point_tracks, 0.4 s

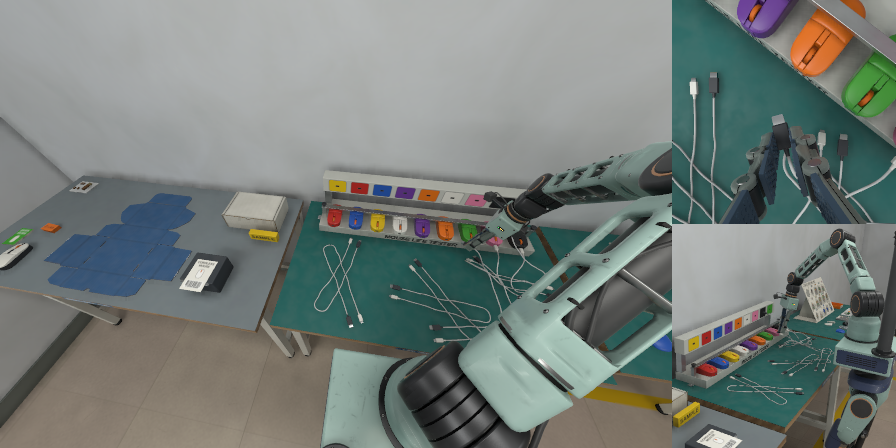R 470 68 772, -15 52 84, 72 -52 45, 15. Base. Camera 771, 0 -65 -76
0: (497.9, 224.8, 0.671)
1: (469.1, 245.6, 0.764)
2: (473.6, 239.9, 0.780)
base: (0.000, 0.000, 0.000)

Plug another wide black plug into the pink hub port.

0: (505.5, 206.4, 0.669)
1: (477.8, 225.8, 0.772)
2: (482.8, 224.7, 0.775)
